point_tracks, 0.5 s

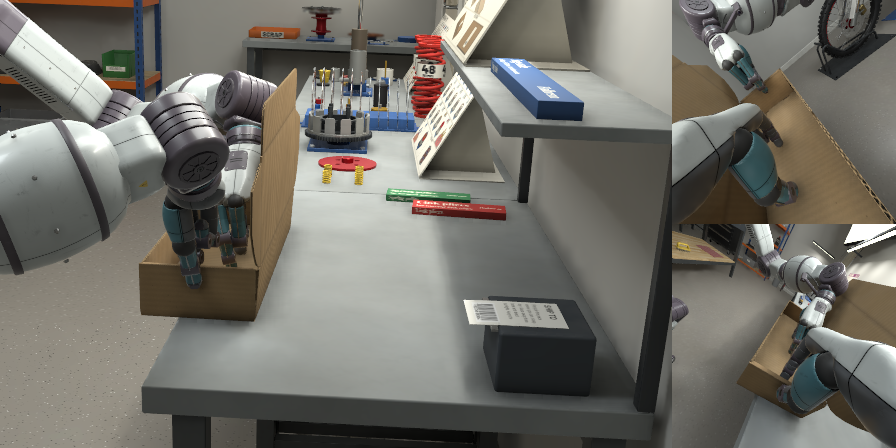R -188 62 1194, -3 91 41, 8 -40 91, 0, tips 20 46 152, 25 73 154, 9 56 79. L -158 46 1409, 5 96 28, 4 -28 96, 44, tips 20 -15 152, 21 -103 154, 8 -54 90. Base. Camera 1221, 4 -96 -29
0: (190.0, 185.7, 1.146)
1: (191.7, 273.1, 1.185)
2: (195.1, 266.3, 1.203)
3: (0.020, 0.046, 0.152)
4: (0.025, 0.073, 0.154)
5: (0.009, 0.056, 0.079)
10: (227.6, 177.7, 1.376)
11: (237.0, 245.8, 1.440)
12: (230.9, 258.5, 1.379)
13: (0.020, -0.015, 0.152)
14: (0.021, -0.103, 0.154)
15: (0.008, -0.054, 0.090)
base: (0.000, 0.000, 0.000)

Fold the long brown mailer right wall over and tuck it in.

0: (196.0, 195.6, 1.170)
1: (193.8, 285.8, 1.189)
2: (197.2, 281.3, 1.208)
3: (0.026, 0.077, 0.138)
4: (0.031, 0.039, 0.138)
10: (228.8, 185.5, 1.382)
11: (237.2, 253.7, 1.444)
12: (231.2, 265.9, 1.384)
13: (0.022, -0.015, 0.153)
14: (0.021, -0.101, 0.155)
15: (0.008, -0.054, 0.091)
